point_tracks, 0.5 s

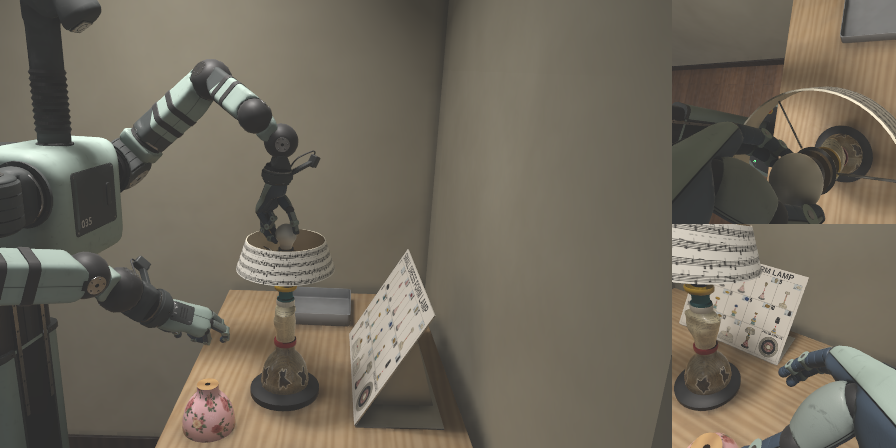R -249 203 1018, -3 60 80, 100 3 1, 70, tips 13 -2 105, 20 81 106, 6 81 106, -8 34 56. L -110 22 1191, 38 93 -2, 74 -32 -60, 43, tips 15 -10 104, 20 -67 105, 5 -65 105, -8 -36 47. Base. Camera 1457, 3 -96 -27
0: (187.8, 301.1, 0.922)
1: (174.9, 332.3, 1.017)
2: (224.1, 333.9, 1.019)
3: (0.013, -0.002, 0.105)
4: (0.020, 0.081, 0.106)
5: (0.006, 0.081, 0.106)
6: (-0.008, 0.034, 0.056)
10: (263.1, 181.5, 1.194)
11: (294.2, 228.4, 1.172)
12: (274.1, 237.4, 1.210)
13: (0.015, -0.010, 0.104)
14: (0.020, -0.067, 0.105)
15: (0.005, -0.065, 0.105)
16: (-0.008, -0.036, 0.047)
base: (0.000, 0.000, 0.000)

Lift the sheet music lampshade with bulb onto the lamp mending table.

0: (188.0, 300.9, 0.923)
1: (175.1, 332.2, 1.018)
2: (224.1, 333.8, 1.019)
3: (0.013, -0.001, 0.105)
4: (0.020, 0.080, 0.106)
6: (-0.009, 0.034, 0.056)
10: (292.1, 179.6, 1.221)
11: (282.1, 228.1, 1.156)
12: (288.6, 236.3, 1.230)
13: (0.014, -0.005, 0.104)
14: (0.020, -0.075, 0.105)
15: (0.005, -0.075, 0.105)
16: (-0.008, -0.034, 0.054)
